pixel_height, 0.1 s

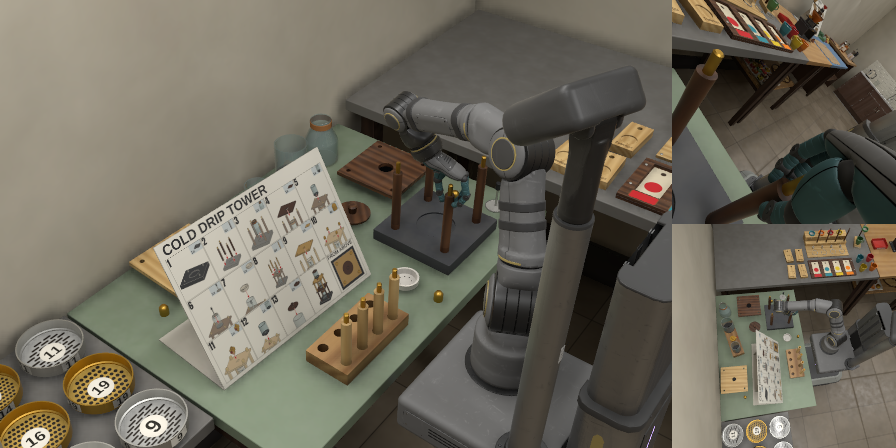R 226 1066 1383, 0 100 -1, 90 0 -43, 16, tips 12 24 105, 20 52 105, 5 52 105. Base. Camera 1237, 0 63 77, 100 1 0

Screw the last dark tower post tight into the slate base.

R449198171500441500504t500499499i500504500m500504500 B500500500
